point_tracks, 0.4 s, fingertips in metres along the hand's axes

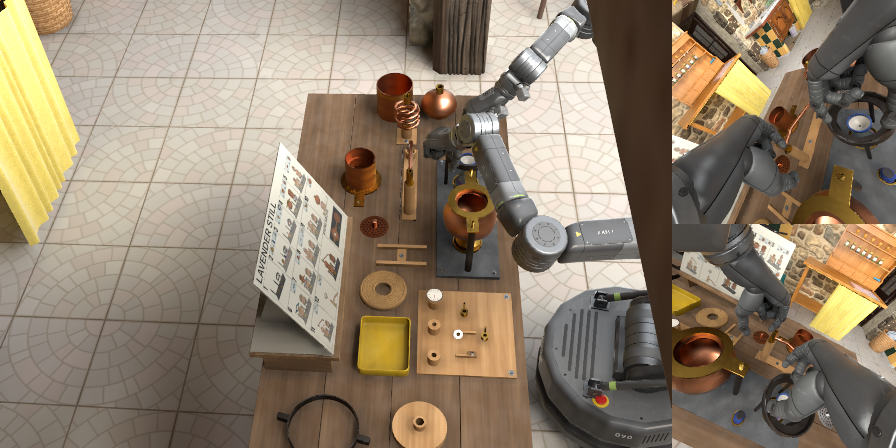R 360 -216 2038, 0 82 57, -100 -4 7, 36, tips 15 13 125, 17 84 127, 6 44 87, -10 40 66, -22 39 60. L 269 -157 1994, 3 64 77, 65 57 -50, 24, tips 15 -19 125, 15 -74 126, 6 -43 74, -10 -40 66, -22 -39 59. Base. Camera 1636, -5 -66 -75
0: (480.7, 95.3, 1.970)
1: (487.2, 138.7, 2.036)
2: (464.8, 137.9, 2.040)
3 thumb: (0.015, 0.013, 0.125)
4 index: (0.017, 0.084, 0.127)
5 middle: (0.006, 0.044, 0.087)
6 ring: (-0.010, 0.040, 0.066)
7 little: (-0.022, 0.039, 0.060)
10: (446.4, 124.8, 1.902)
11: (449.1, 164.7, 1.983)
12: (436.4, 155.2, 2.005)
13 thumb: (0.015, -0.019, 0.125)
14 index: (0.015, -0.074, 0.126)
15 middle: (0.006, -0.043, 0.074)
16 ring: (-0.010, -0.040, 0.066)
17 little: (-0.022, -0.039, 0.059)
base: (0.000, 0.000, 0.000)

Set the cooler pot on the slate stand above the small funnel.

0: (480.7, 95.2, 1.970)
1: (499.0, 139.0, 2.034)
2: (453.1, 137.4, 2.042)
3 thumb: (0.015, -0.013, 0.123)
4 index: (0.024, 0.106, 0.124)
5 middle: (0.006, 0.103, 0.125)
7 little: (-0.021, 0.039, 0.060)
10: (446.4, 124.7, 1.902)
11: (449.2, 164.7, 1.983)
12: (436.4, 155.2, 2.005)
17 little: (-0.021, -0.039, 0.059)
